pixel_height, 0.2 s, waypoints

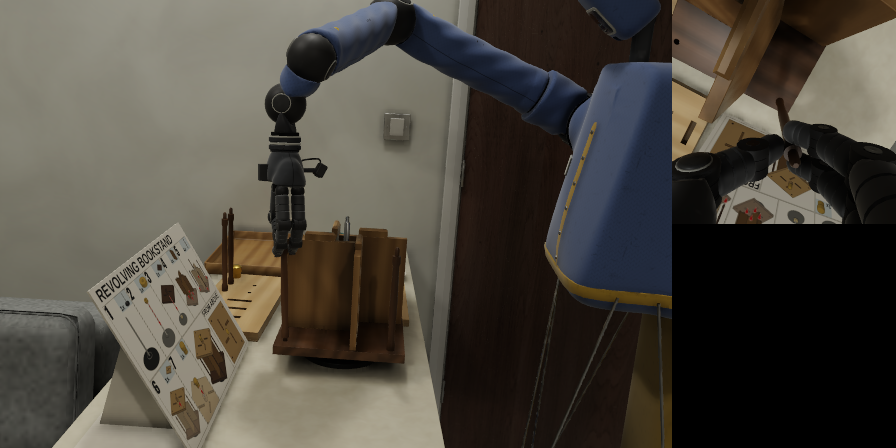R -87 324 1148, 1 100 -9, 36 -9 -93, 0, tips 0 -11 176, 15 8 177, -15 14 178. Base. Camera 581, 1 24 97, 100 -4 0

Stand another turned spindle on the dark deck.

R284245253499500502500t500505498i500498499m500495498 B500500500
